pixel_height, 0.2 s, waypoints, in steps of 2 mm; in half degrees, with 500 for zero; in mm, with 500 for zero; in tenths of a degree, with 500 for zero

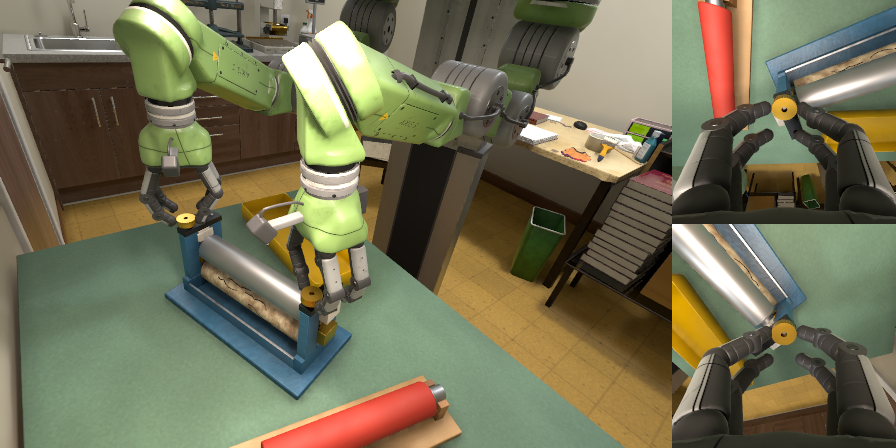R -205 317 487, -2 100 7, -96 0 -29, 26, tips 19 -20 146, 18 22 146, -18 21 146, -18 -21 147. L 20 318 338, 6 100 4, -54 0 84, 26, tips 18 20 147, 18 -22 147, -18 -20 147, -18 22 147. Base. Camera 1336, 6 54 84, 99 -11 0

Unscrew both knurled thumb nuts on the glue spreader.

R183209510500472500497t500498500i500496500m500496500r500505500 L321285509499472500484t500499500i500505500m500505500r500494500 B500500500
